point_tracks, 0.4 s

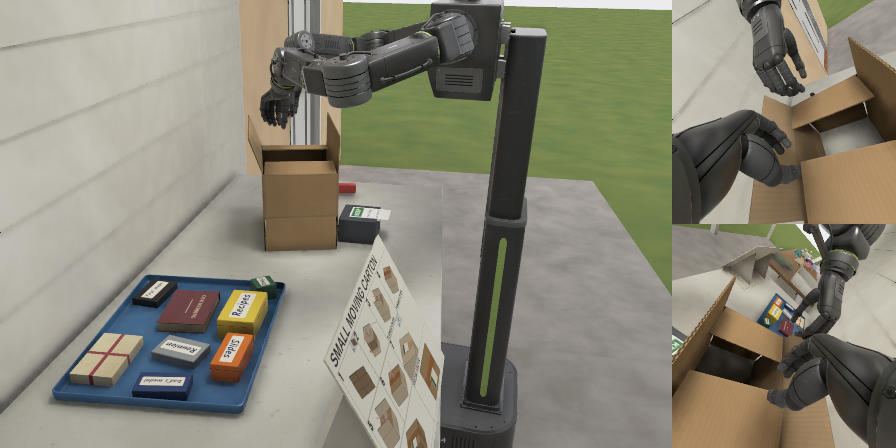R -125 -328 1746, -2 92 40, -26 38 -89, 24, tips 13 21 105, 17 57 105, 3 58 106, -11 58 102, -23 59 92. L -150 -273 1626, -1 92 40, 47 35 -81, 24, tips 13 -21 105, 18 -58 105, 3 -57 106, -10 -58 102, -23 -60 92. Base. Camera 746, 1 -92 -40
0: (291.7, 68.2, 1.698)
1: (294.4, 108.6, 1.766)
2: (289.5, 111.9, 1.727)
3: (0.013, 0.021, 0.105)
4: (0.017, 0.057, 0.105)
5: (0.003, 0.058, 0.106)
6: (-0.011, 0.058, 0.102)
7: (-0.023, 0.059, 0.092)
10: (278.2, 77.1, 1.578)
11: (282.8, 123.9, 1.608)
12: (276.3, 120.3, 1.643)
13: (0.013, -0.021, 0.105)
14: (0.018, -0.058, 0.105)
15: (0.003, -0.057, 0.106)
16: (-0.010, -0.058, 0.102)
17: (-0.023, -0.060, 0.092)
base: (0.000, 0.000, 0.000)

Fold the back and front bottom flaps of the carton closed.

0: (328.3, 67.3, 1.681)
1: (330.2, 108.4, 1.747)
2: (325.3, 111.5, 1.708)
3: (0.013, 0.020, 0.105)
10: (244.3, 75.6, 1.622)
11: (249.6, 121.1, 1.654)
12: (242.6, 117.8, 1.687)
13: (0.013, -0.020, 0.105)
15: (0.003, -0.058, 0.105)
16: (-0.010, -0.059, 0.102)
17: (-0.023, -0.061, 0.092)
